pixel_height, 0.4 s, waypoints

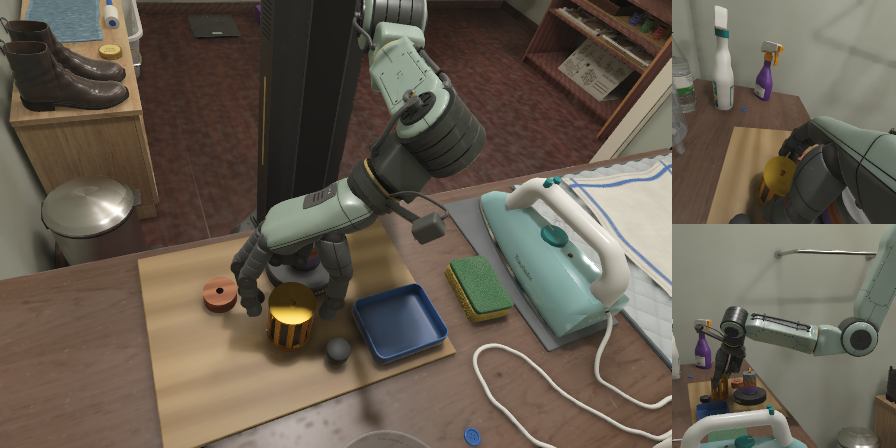R 15 457 269, -2 95 -32, -100 1 8, 68, tips 19 12 149, 31 99 150, 9 100 150, -13 49 76. Camera 532, 11 74 66, 99 -15 0

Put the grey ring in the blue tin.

R293289106500500500501t500499500i500500500m500499500r500499503
